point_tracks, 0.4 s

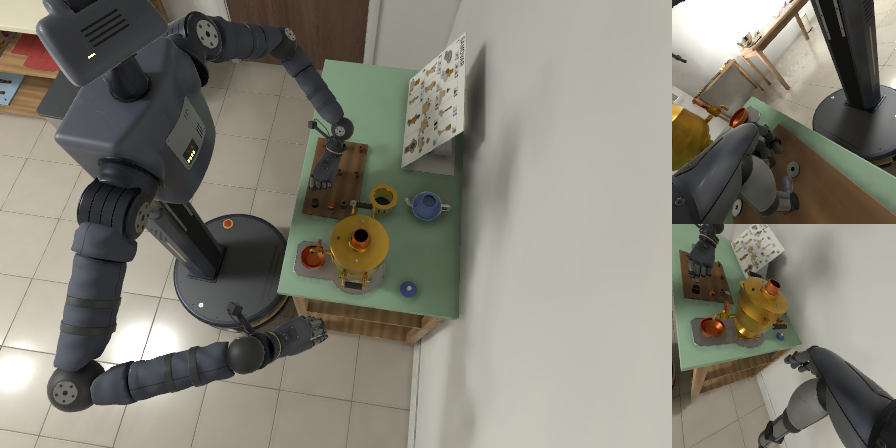R -98 272 1020, -1 40 92, 85 -48 22, 96, tips 15 -12 123, 21 106 124, 4 106 125, -13 107 122, -28 104 102. L -54 -143 1460, -4 44 90, 51 -76 40, 21, tips 16 -22 106, 17 -72 107, 6 -43 74, -10 -40 66, -21 -39 59. Base. Camera 1313, 1 -40 -92
0: (290.9, 325.4, 0.911)
1: (274.1, 347.0, 1.008)
2: (315.5, 321.6, 1.033)
3: (0.015, -0.012, 0.123)
4: (0.021, 0.106, 0.124)
5: (0.004, 0.106, 0.125)
6: (-0.013, 0.107, 0.122)
7: (-0.028, 0.104, 0.102)
10: (319.8, 162.5, 1.352)
11: (322.5, 177.9, 1.468)
12: (316.3, 186.3, 1.451)
13: (0.016, -0.022, 0.106)
14: (0.017, -0.072, 0.107)
15: (0.006, -0.043, 0.074)
16: (-0.010, -0.040, 0.066)
17: (-0.021, -0.039, 0.059)
base: (0.000, 0.000, 0.000)

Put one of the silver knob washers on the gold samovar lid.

10: (319.6, 167.4, 1.376)
11: (322.6, 182.3, 1.491)
12: (316.5, 190.6, 1.475)
14: (0.016, -0.072, 0.108)
